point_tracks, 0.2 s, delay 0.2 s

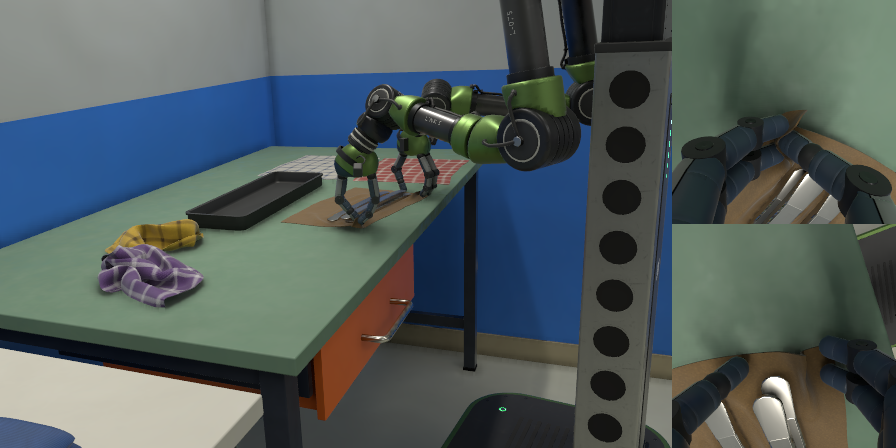R 197 -89 1636, 6 96 28, 72 15 -68, 52, tips 0 -35 145, 12 34 146, -12 34 146. L 48 -17 1372, 5 96 28, -100 3 10, 0, tips 0 5 145, 12 -5 147, -12 -6 146. Base. Camera 1204, -5 -96 -28
0: (412.3, 139.9, 1.602)
1: (402.2, 185.8, 1.660)
2: (425.1, 189.2, 1.611)
3: (0.000, -0.035, 0.145)
4: (0.012, 0.034, 0.146)
5: (-0.012, 0.034, 0.146)
10: (355.4, 158.7, 1.338)
11: (353.2, 215.0, 1.373)
12: (362.7, 214.7, 1.371)
13: (0.000, 0.005, 0.145)
14: (0.012, -0.005, 0.147)
15: (-0.012, -0.006, 0.146)
base: (0.000, 0.000, 0.000)

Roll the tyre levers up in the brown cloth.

0: (412.5, 141.0, 1.602)
1: (404.1, 187.1, 1.657)
2: (423.7, 190.0, 1.615)
3: (0.000, -0.029, 0.146)
4: (0.012, 0.028, 0.147)
5: (-0.012, 0.029, 0.147)
10: (355.3, 158.6, 1.338)
11: (353.0, 214.9, 1.373)
12: (362.5, 214.7, 1.371)
13: (0.000, -0.020, 0.128)
14: (0.012, 0.017, 0.134)
15: (-0.012, 0.016, 0.135)
